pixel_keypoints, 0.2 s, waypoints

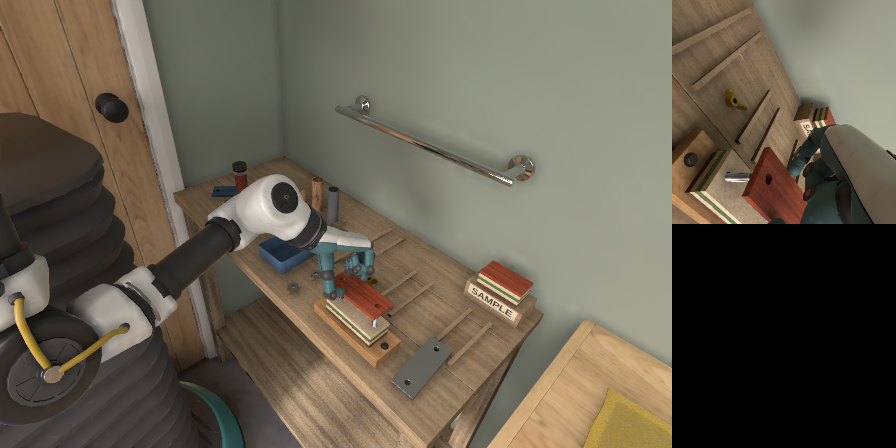R 31 113 658, 28 93 25, 75 -37 54, 26, tips 16 19 107, 16 76 108, 6 45 62, -11 43 56, -22 41 51. Base. Camera 572, 4 -81 -59

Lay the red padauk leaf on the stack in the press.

R499506504509607516523594502t501517494i503483493m500500500r500500500l500500500 B500500500
